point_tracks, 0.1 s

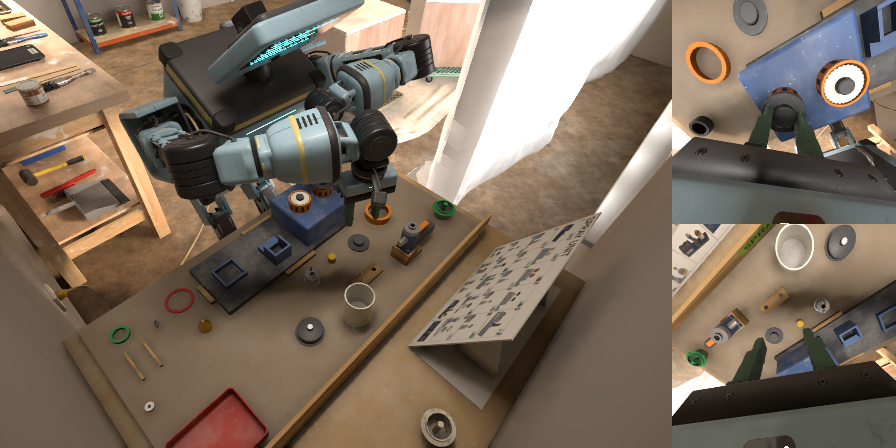R 57 -17 833, -5 68 74, -92 25 -29, 52. L -35 -125 1029, -4 67 74, -99 6 -11, 30. Base. Camera 835, 5 -67 -74
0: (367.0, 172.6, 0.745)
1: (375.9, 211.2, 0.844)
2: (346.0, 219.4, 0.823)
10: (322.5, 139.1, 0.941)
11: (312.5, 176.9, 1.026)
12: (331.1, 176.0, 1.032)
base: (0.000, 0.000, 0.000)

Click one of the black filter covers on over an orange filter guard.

0: (366.9, 172.6, 0.745)
1: (375.8, 211.2, 0.844)
2: (345.9, 219.4, 0.823)
10: (322.6, 138.4, 0.939)
11: (309.3, 176.5, 1.024)
12: (334.3, 175.3, 1.031)
